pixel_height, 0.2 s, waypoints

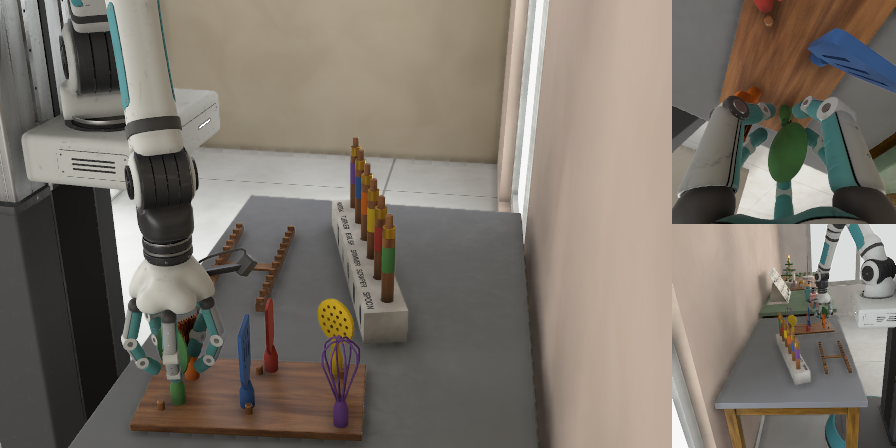R -206 593 904, 0 100 0, -52 0 -85, 44, tips 0 -30 147, 29 -9 147, 18 25 146, -18 25 147, -29 -9 147. Base. Camera 669, 0 41 91, 100 0 0

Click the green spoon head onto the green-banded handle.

R176362069500500500499t500500500i500500500m500500500r500500500l500500500 B500500500
